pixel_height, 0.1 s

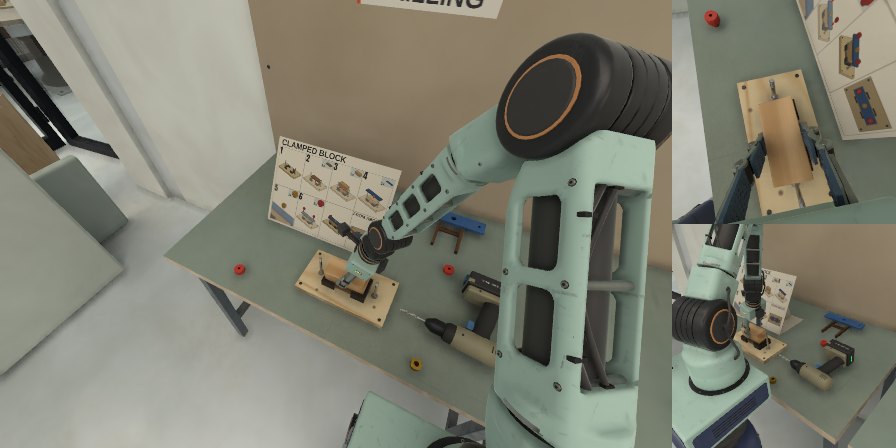R 32 686 420, -26 93 26, 44 -12 89, 54. Base. Head 26 49. Camera 772, 0 75 66, 100 0 0

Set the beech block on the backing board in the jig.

R345272085500500500489
